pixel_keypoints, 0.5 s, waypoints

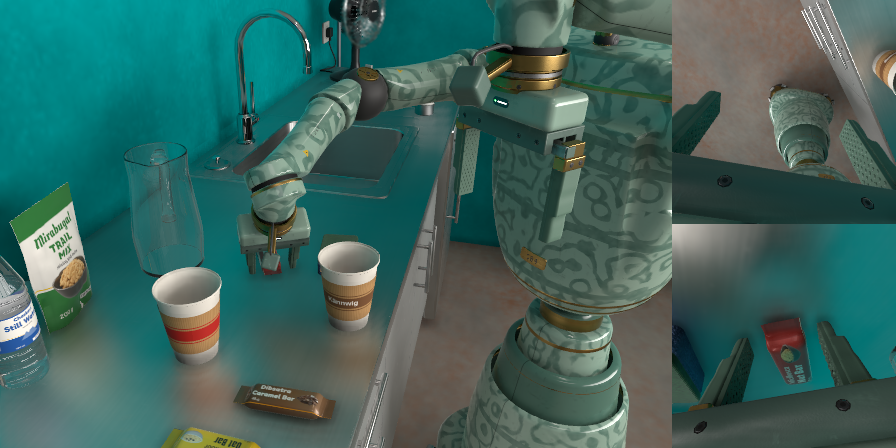R -111 68 963, -11 60 79, -97 12 -23, 60. L 169 -21 555, 0 88 47, -49 -41 77, 110. Camera 526, 0 -89 -46

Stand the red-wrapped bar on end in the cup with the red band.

R437494500449554496422560503 L684290501
